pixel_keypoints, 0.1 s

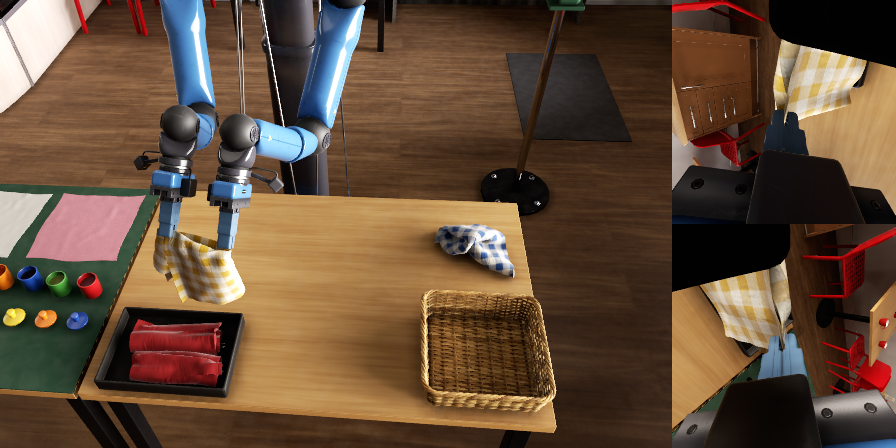R -350 14 1217, -15 98 10, -22 6 -97, 4. L -224 37 1192, -14 98 10, 22 -7 97, 2. Base. Camera 1156, -3 -70 -72

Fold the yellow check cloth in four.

R336432483333518485325519480 L395449480390537483383538478 B500500500
